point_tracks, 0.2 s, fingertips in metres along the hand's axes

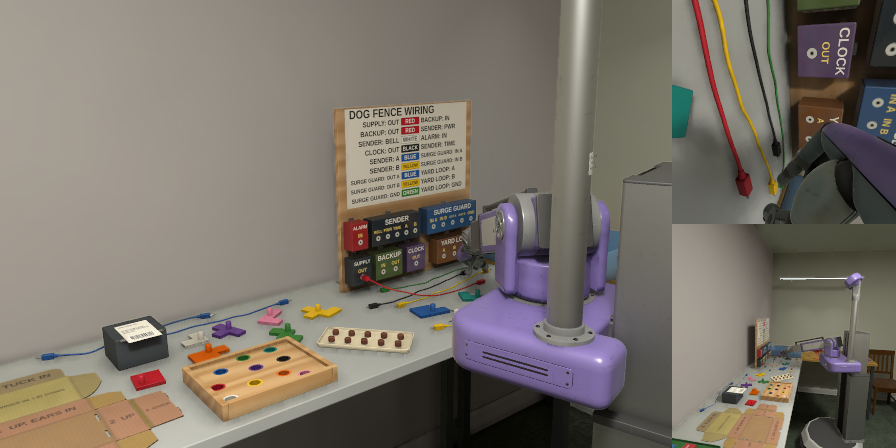R 442 136 1888, 64 52 57, -59 -15 79, 7, tips 15 29 122, 15 66 123, 6 36 87, -8 32 78, -18 32 70. Base. Camera 626, -3 -97 -22
0: (458.4, 247.9, 1.819)
1: (482.2, 268.2, 1.877)
2: (475.4, 266.3, 1.898)
3 thumb: (0.015, 0.029, 0.122)
4 index: (0.015, 0.066, 0.123)
5 middle: (0.006, 0.036, 0.087)
6 ring: (-0.008, 0.032, 0.078)
7 little: (-0.018, 0.032, 0.070)
base: (0.000, 0.000, 0.000)

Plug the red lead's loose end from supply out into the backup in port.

0: (458.4, 254.7, 1.830)
1: (482.0, 274.7, 1.888)
2: (475.4, 272.8, 1.909)
3 thumb: (0.014, 0.029, 0.122)
6 ring: (-0.008, 0.031, 0.078)
7 little: (-0.018, 0.032, 0.071)
